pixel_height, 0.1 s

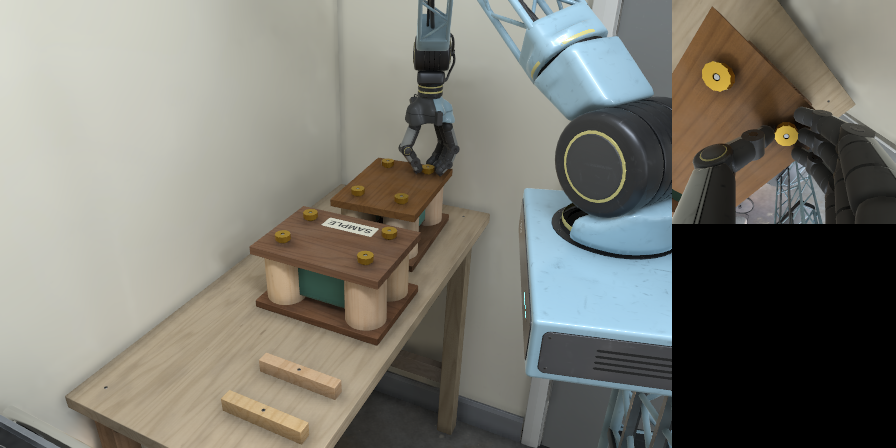R 215 579 1414, 0 100 -1, 97 1 25, 30, tips 0 -25 176, 30 21 178, 0 28 179, -30 22 178. Base. Camera 754, -1 47 88, 100 3 0

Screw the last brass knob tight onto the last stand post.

R425163175500501500495t500504500i500495500m500499499r500496500 B500500500
